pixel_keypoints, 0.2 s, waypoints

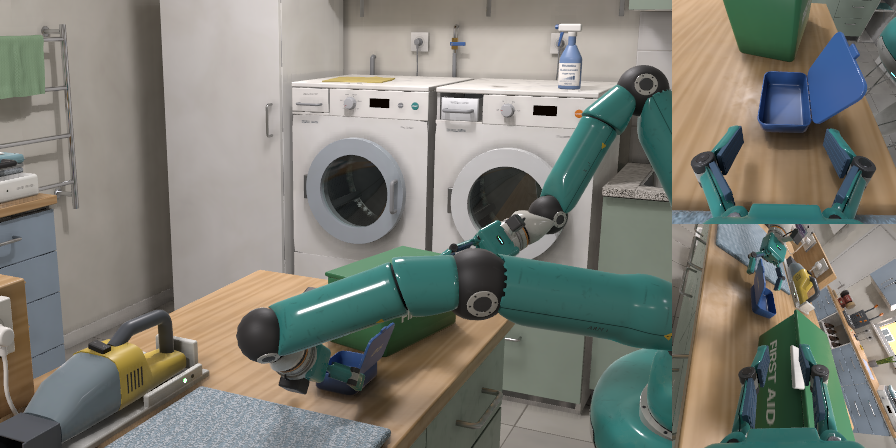R 197 87 1510, -84 44 -30, -52 -82 24, 38. L -11 238 1327, 37 39 85, 89 11 -43, 96. Camera 1455, 0 -97 -23

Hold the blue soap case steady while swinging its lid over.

R662526500618592500600551500 L467711516531742517466723516
